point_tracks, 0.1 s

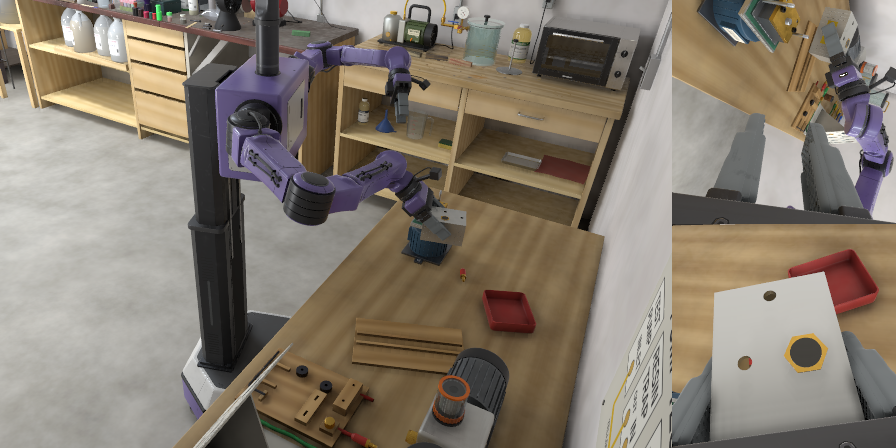R 280 3 1430, 71 67 23, -21 51 -84, 78. L 202 -329 1683, 2 92 -39, 10 -39 -92, 30. Base. Camera 934, 6 -85 -53
0: (412.3, 192.6, 1.402)
1: (444.5, 214.9, 1.471)
2: (442.7, 234.3, 1.388)
10: (398.9, 82.2, 1.729)
11: (403.2, 110.0, 1.660)
12: (399.7, 119.4, 1.706)
base: (0.000, 0.000, 0.000)

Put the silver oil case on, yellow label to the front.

0: (414.9, 174.1, 1.387)
1: (439.5, 191.5, 1.480)
2: (450.4, 208.5, 1.407)
10: (398.8, 82.1, 1.729)
11: (403.1, 110.0, 1.660)
12: (399.6, 119.3, 1.706)
